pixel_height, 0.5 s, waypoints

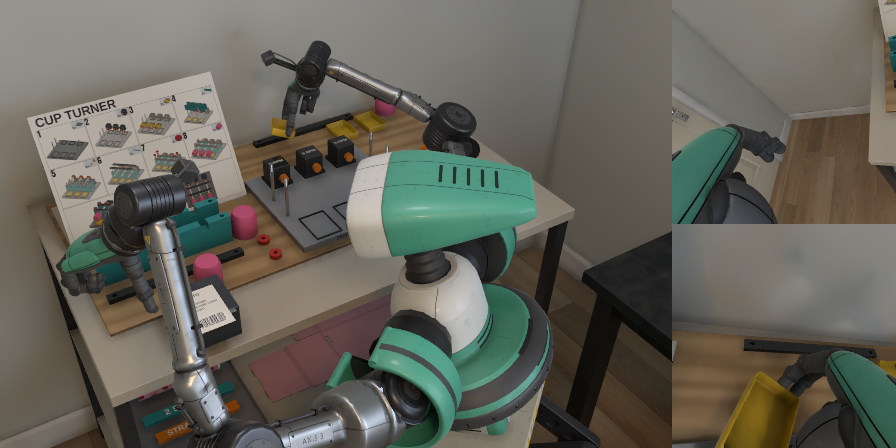R -121 915 1599, -25 95 -19, -8 17 98, 75, tips 15 0 125, 24 90 125, 6 91 125, -10 42 56, -22 41 51. L -307 696 760, 0 100 0, 92 0 -38, 96, tips 15 12 123, 24 -105 124, 6 -106 125, -10 -40 66, -21 -39 59. Base. Camera 1064, 0 61 80, 100 1 0

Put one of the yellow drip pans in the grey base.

R307155143444581522485t501512501i499493501m500495500r500499500l501500500 L112293368t500500500i500500500m500500500l499500500 B500500500
